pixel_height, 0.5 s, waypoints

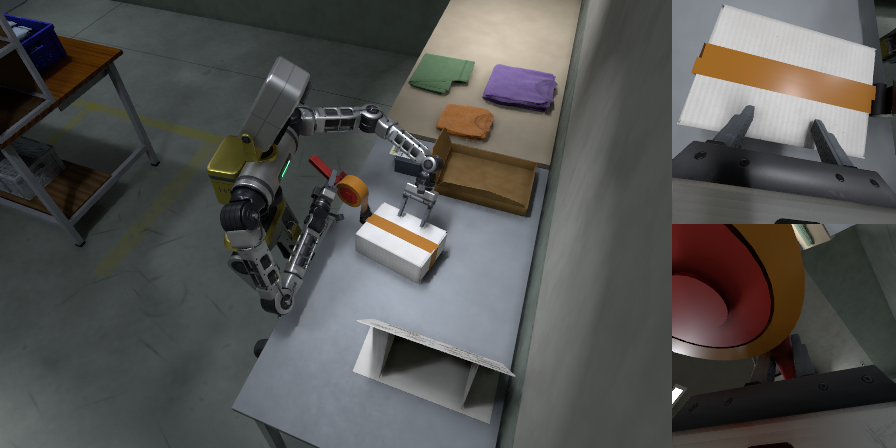R -61 1185 1192, 30 -18 94, -42 86 30, 22. L 218 1291 1070, -32 83 -46, -82 0 57, 80. Base. Camera 1411, -3 77 63, 100 4 0

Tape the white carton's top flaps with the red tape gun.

R335181199498500498478 L410219107502500499499
